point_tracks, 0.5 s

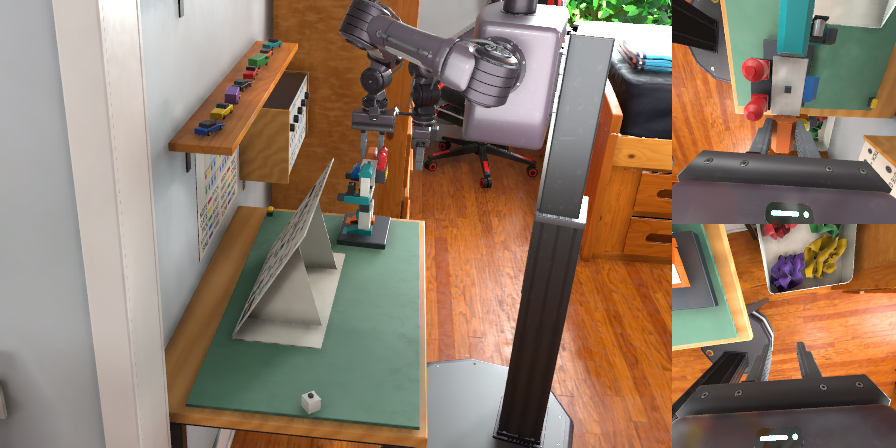R 243 -178 2207, -4 89 45, 15 -43 89, 36. L 95 -188 2030, -4 89 45, -99 -10 12, 31. Base. Camera 954, 4 -89 -45
0: (422.0, 123.0, 2.153)
1: (417.6, 165.7, 2.182)
2: (418.6, 158.8, 2.231)
10: (373.3, 110.3, 1.975)
11: (361.0, 152.2, 2.033)
12: (380.0, 154.0, 2.027)
base: (0.000, 0.000, 0.000)

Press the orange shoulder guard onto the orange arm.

0: (422.0, 123.1, 2.153)
1: (417.6, 165.8, 2.182)
2: (418.6, 158.8, 2.231)
10: (373.2, 109.8, 1.973)
11: (358.4, 151.7, 2.031)
12: (382.3, 153.9, 2.023)
